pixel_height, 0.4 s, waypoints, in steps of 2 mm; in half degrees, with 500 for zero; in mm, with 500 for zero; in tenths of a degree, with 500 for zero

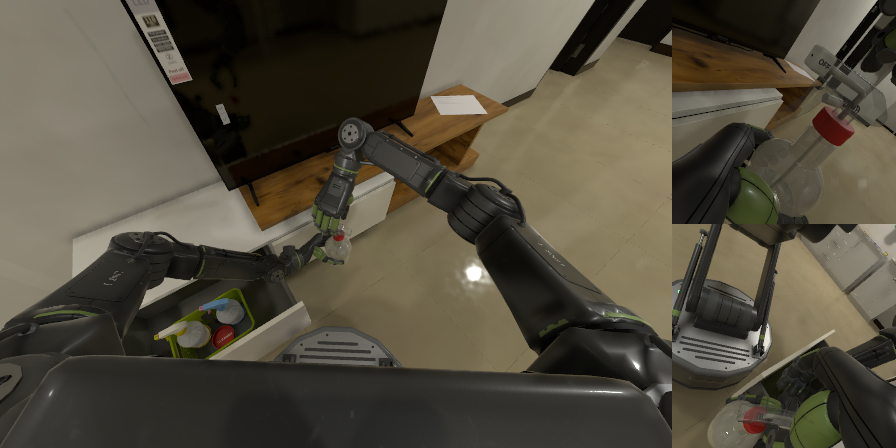R 7 495 341, 0 100 0, -49 0 -87, 43, tips 15 18 124, 21 75 125, 4 76 125, -13 76 122, -27 78 109. L 18 650 344, 94 34 -9, -9 -1 -100, 65, tips 13 -7 124, 21 -88 125, 4 -87 125, -12 -88 122, -27 -86 110. Base. Camera 1139, 0 82 57, 100 0 0

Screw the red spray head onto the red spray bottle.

R338227310499469500501t500500500i500500500m500500500r500500500l500500500 L340249244500500500486t503474497i500512500m500510499r500503500l500500500 B500500500
